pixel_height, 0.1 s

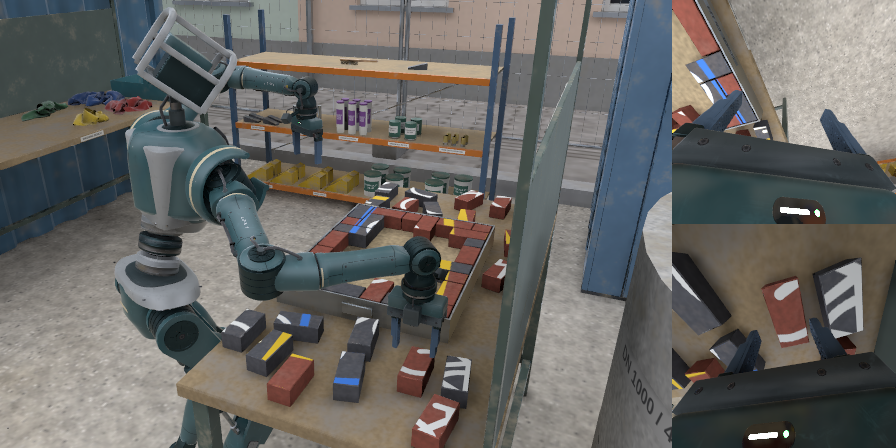R 158 724 990, -1 100 1, 91 1 -41, 69. L -92 557 1751, 0 100 0, -58 0 81, 110. Base. Camera 811, 0 41 91, 100 0 0

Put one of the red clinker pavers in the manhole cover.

R414346084499500499500 L306154254 B500500500
